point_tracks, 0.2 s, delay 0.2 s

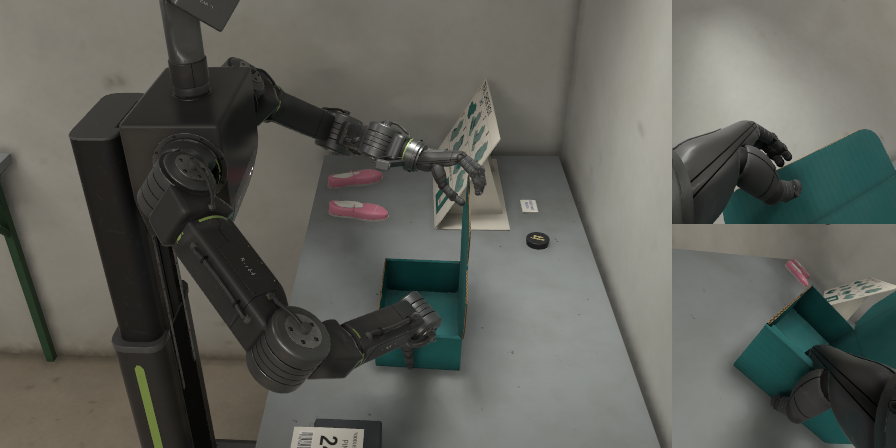R 142 262 1412, 4 87 50, 14 -50 86, 4, tips 13 30 103, 17 47 104, 3 48 103, -10 48 101, -23 48 92. L 246 -55 1364, 53 85 -5, -75 50 44, 25, tips 12 -20 104, 18 -57 105, 4 -58 105, -10 -58 102, -23 -57 92. Base. Camera 990, -5 -85 -53
0: (409.5, 309.1, 1.352)
1: (408.7, 364.1, 1.401)
2: (409.4, 355.6, 1.422)
3: (0.013, 0.030, 0.103)
4: (0.017, 0.047, 0.104)
5: (0.003, 0.048, 0.103)
6: (-0.010, 0.048, 0.101)
7: (-0.023, 0.048, 0.092)
10: (433.2, 138.9, 1.371)
11: (458.1, 199.7, 1.374)
12: (478.2, 187.2, 1.355)
13: (0.012, -0.020, 0.104)
14: (0.018, -0.057, 0.105)
15: (0.004, -0.058, 0.105)
16: (-0.010, -0.058, 0.102)
17: (-0.023, -0.057, 0.092)
base: (0.000, 0.000, 0.000)

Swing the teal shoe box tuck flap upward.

0: (408.7, 312.0, 1.355)
1: (407.6, 366.0, 1.406)
2: (408.2, 359.2, 1.423)
3: (0.015, 0.049, 0.096)
4: (0.017, 0.037, 0.100)
5: (0.003, 0.046, 0.102)
6: (-0.010, 0.047, 0.101)
10: (433.5, 143.3, 1.375)
11: (461.2, 202.1, 1.376)
12: (475.2, 193.5, 1.362)
13: (0.013, -0.026, 0.104)
14: (0.018, -0.048, 0.105)
15: (0.004, -0.050, 0.105)
16: (-0.010, -0.051, 0.102)
17: (-0.023, -0.048, 0.092)
